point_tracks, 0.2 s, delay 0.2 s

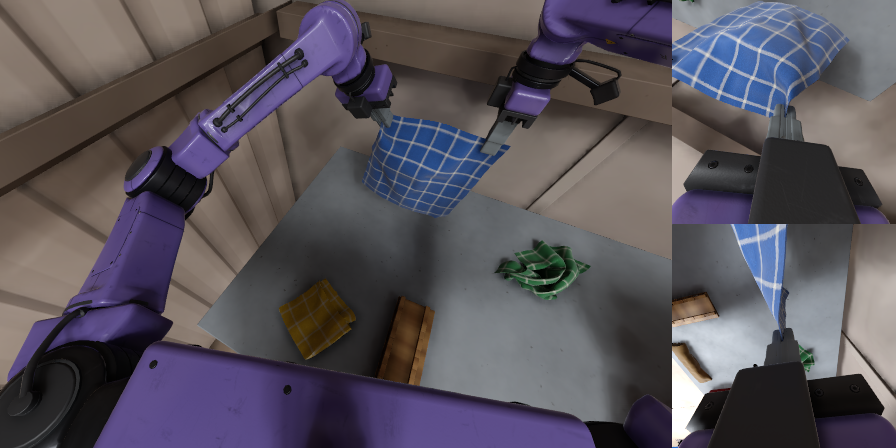R 302 -152 466, 0 56 83, 44 -75 50, 2. L 105 -225 513, 54 19 82, -79 -22 57, 2. Base. Head 9 56. Camera 601, 0 -56 -83
0: (531.9, 80.2, 0.367)
1: (489.1, 148.3, 0.461)
2: (490.4, 141.7, 0.472)
10: (358.3, 79.8, 0.415)
11: (379.5, 118.1, 0.519)
12: (388.8, 117.8, 0.507)
base: (0.000, 0.000, 0.000)
head: (0.151, 0.978)

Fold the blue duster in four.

0: (524.1, 93.5, 0.379)
1: (484.0, 157.3, 0.473)
2: (485.4, 150.3, 0.485)
10: (355.5, 88.3, 0.431)
11: (377.3, 126.2, 0.533)
12: (386.6, 125.7, 0.520)
head: (0.151, 0.976)
